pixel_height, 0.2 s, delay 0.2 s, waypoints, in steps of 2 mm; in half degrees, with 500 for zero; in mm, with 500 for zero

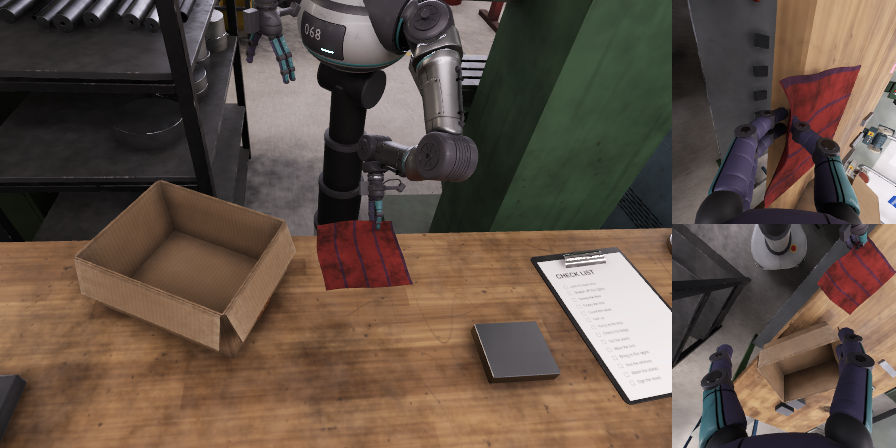R -96 325 689, 0 100 0, 77 0 -64, 83, tips 0 -50 96, 8 49 97, -8 49 97. L 137 655 637, 8 74 -67, 9 -67 -74, 0, tips 0 7 98, 8 -2 98, -8 -2 98. Camera 1522, 5 72 69, 100 -7 0

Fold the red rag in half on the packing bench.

R268066599 L377221441531499503501t500483490i500512493m500512494
